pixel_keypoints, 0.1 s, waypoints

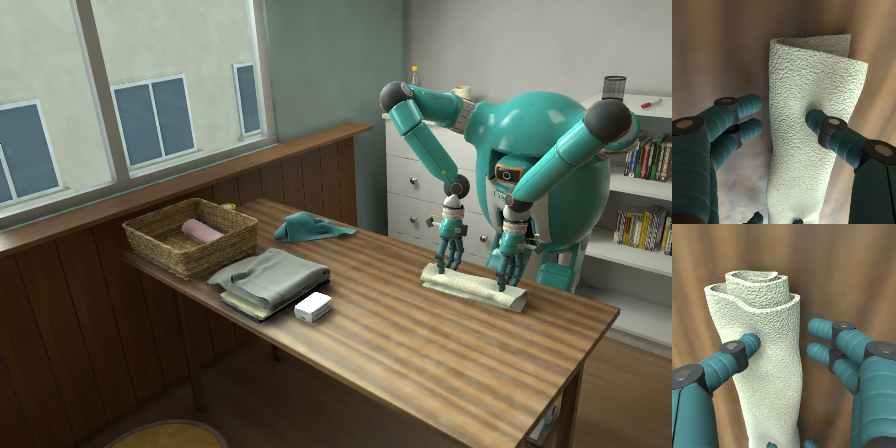R 320 123 1572, -7 96 26, 63 -16 76, 40, tips 0 -29 145, 12 28 146, -12 28 146. L 459 161 1466, -6 96 28, -63 18 -76, 37, tips 0 27 145, 12 -27 147, -12 -26 146. Base. Camera 1557, -6 -91 -40

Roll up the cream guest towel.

R614509504604571506613565502t500500500i500500500m500500500 L674531504663598502672589506t500502500i500499501m500499500 B500500499
